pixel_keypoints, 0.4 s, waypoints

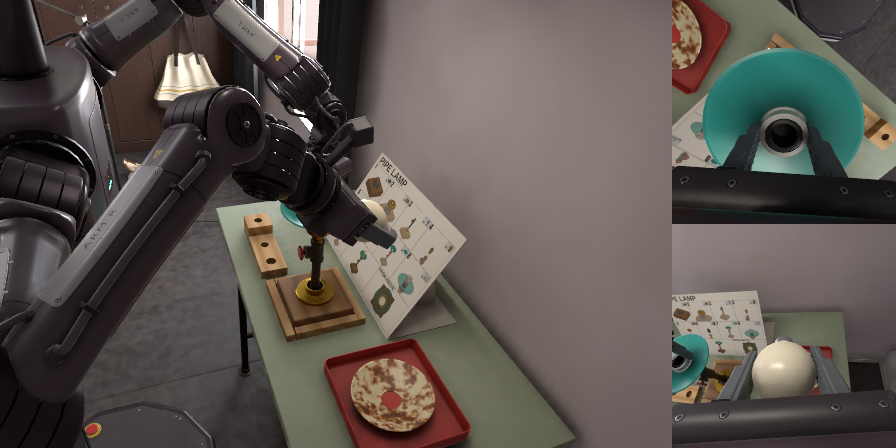R 50 1 660, 57 32 75, 49 60 -63, 56. L -34 -41 1026, -7 82 57, -79 -40 47, 51. Base. Camera 846, 7 -82 -57

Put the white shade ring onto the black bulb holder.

R483452500522476497549523503 L487395501468460503498481497 B500500500
